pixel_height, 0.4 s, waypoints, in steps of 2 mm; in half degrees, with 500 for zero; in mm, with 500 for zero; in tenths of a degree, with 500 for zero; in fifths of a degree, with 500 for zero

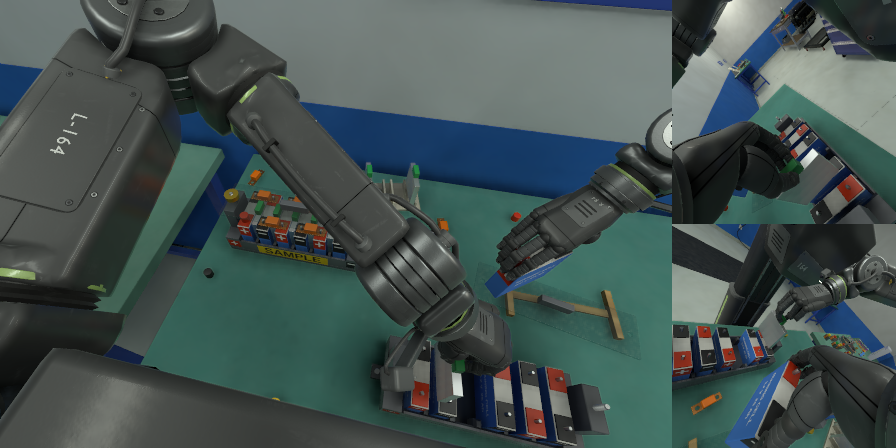R 294 393 210, 0 100 0, -92 0 -39, 81, tips 12 -15 101, 17 95 101, 4 94 103, -10 89 102, -23 86 87. L 153 408 81, 1 100 1, -97 1 24, 7, tips 14 -29 104, 20 -50 105, 5 -48 105, -9 -36 47, -19 -35 43. Base. Head 12 55. Camera 1469, 0 82 57, 100 0 0

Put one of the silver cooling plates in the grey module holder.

R539259539t498521504i499476506m501488502r500500500l500501500 L451362517502505498493t501487495i499506498m499507497r500500500l500500500 B500500500 E501500
